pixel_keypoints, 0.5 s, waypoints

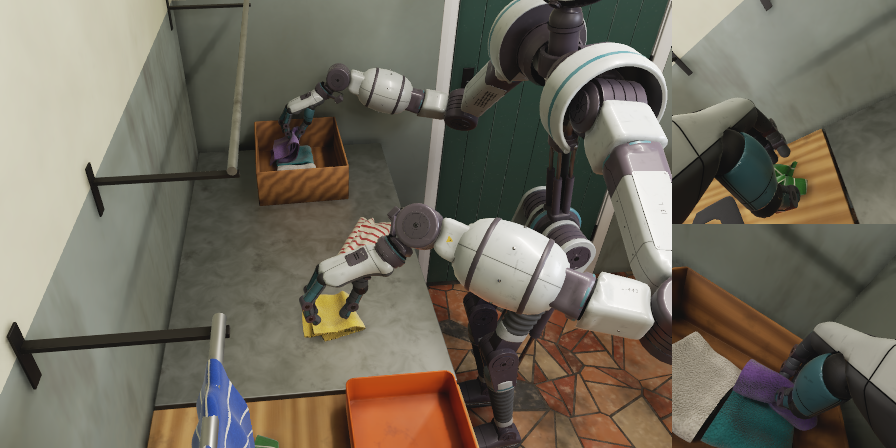R -141 -323 2080, -17 80 58, -98 -8 -18, 7, tips 23 56 151, 30 82 154, 6 84 153. L -11 171 1142, -23 82 53, 93 3 36, 42, tips 21 -27 153, 30 -89 155, 6 -90 154. Base. Camera 1913, -1 -80 -60

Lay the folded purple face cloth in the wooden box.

R468328509468373509463373510t501518492i499485496m500497499 L508557500510627501477628499t500500500i500500500m500501500 B500500500
